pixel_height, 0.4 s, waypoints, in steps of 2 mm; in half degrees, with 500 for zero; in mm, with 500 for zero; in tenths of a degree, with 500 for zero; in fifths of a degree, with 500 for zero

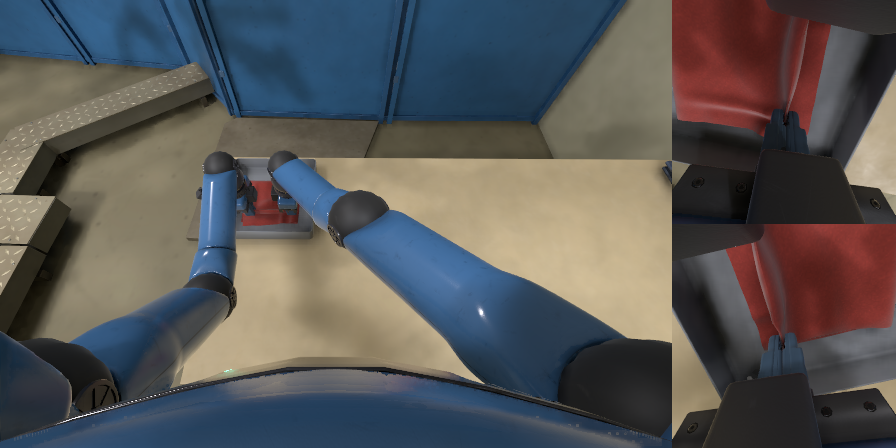R -134 789 503, -5 99 9, 1 -9 100, 5. L -260 788 499, 5 99 9, -1 9 -100, 4. Base. Head 0 60. Camera 1634, 0 87 50, 100 0 0

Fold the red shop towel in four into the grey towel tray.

R291209423499500500501 L249210423499500500501 B500500500 E499500
